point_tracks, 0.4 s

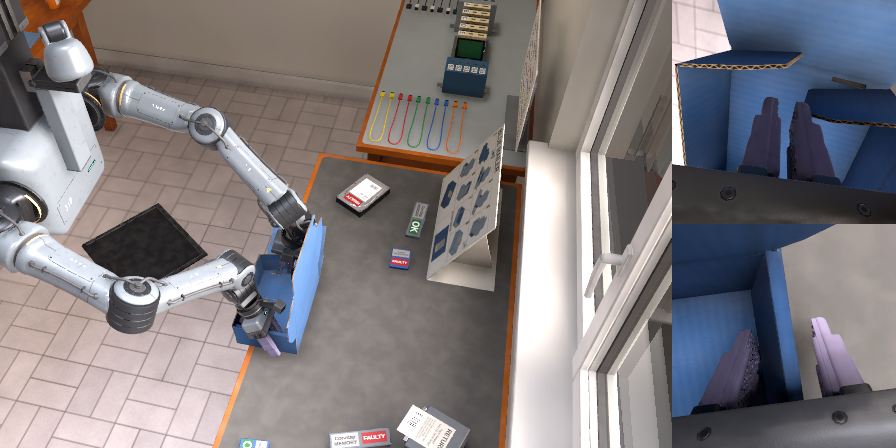R -155 314 1774, 42 77 48, -20 59 -78, 45. L -139 118 1892, -21 62 76, 95 30 2, 12. Base. Camera 2310, 0 -67 -74
0: (253.5, 310.6, 1.717)
1: (278.8, 334.3, 1.800)
2: (272.2, 352.5, 1.749)
10: (291.8, 239.5, 1.801)
11: (290.5, 267.1, 1.893)
12: (279.4, 263.6, 1.892)
base: (0.000, 0.000, 0.000)

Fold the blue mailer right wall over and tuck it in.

0: (250.4, 311.9, 1.710)
1: (279.3, 331.6, 1.795)
2: (271.8, 352.6, 1.745)
10: (291.3, 239.7, 1.803)
11: (290.0, 267.2, 1.895)
12: (278.8, 263.7, 1.894)
